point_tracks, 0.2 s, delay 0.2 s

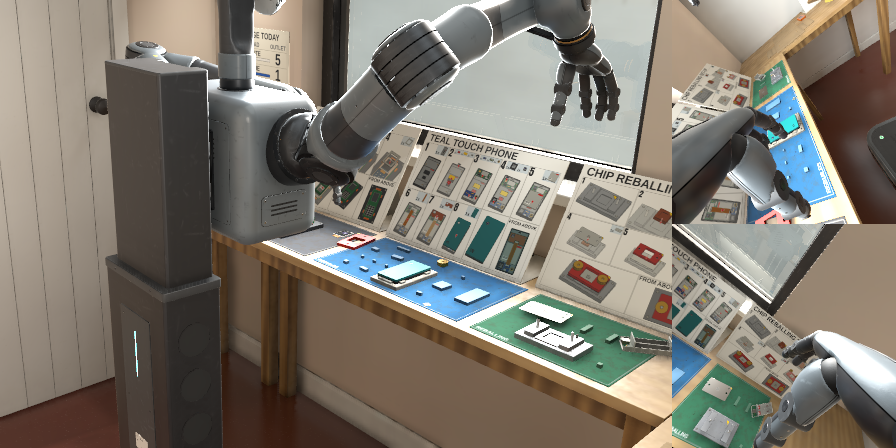R 415 -189 1324, -3 95 32, 75 -20 63, 96, tips 17 -13 122, 29 106 123, 6 107 125, -18 107 121. L -30 -71 1773, -2 94 33, -80 -21 56, 58, tips 17 4 124, 28 -96 125, 6 -44 75, -13 -40 66. Base. Camera 667, 3 -95 -32
0: (583.4, 43.3, 1.285)
1: (555.5, 117.6, 1.287)
2: (592.2, 110.5, 1.360)
3: (0.017, -0.013, 0.122)
4: (0.029, 0.106, 0.123)
5: (0.006, 0.107, 0.125)
6: (-0.018, 0.107, 0.121)
10: (323.0, 141.8, 1.734)
11: (309.0, 189.1, 1.795)
12: (335.4, 195.6, 1.752)
13: (0.017, 0.004, 0.124)
14: (0.028, -0.096, 0.125)
15: (0.006, -0.044, 0.075)
16: (-0.013, -0.040, 0.066)
base: (0.000, 0.000, 0.000)

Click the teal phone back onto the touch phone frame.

0: (583.1, 43.2, 1.285)
1: (555.3, 117.6, 1.287)
2: (592.0, 110.5, 1.361)
10: (321.7, 141.0, 1.735)
11: (307.4, 188.3, 1.797)
12: (334.0, 194.9, 1.753)
13: (0.017, 0.004, 0.123)
14: (0.028, -0.097, 0.125)
15: (0.006, -0.044, 0.074)
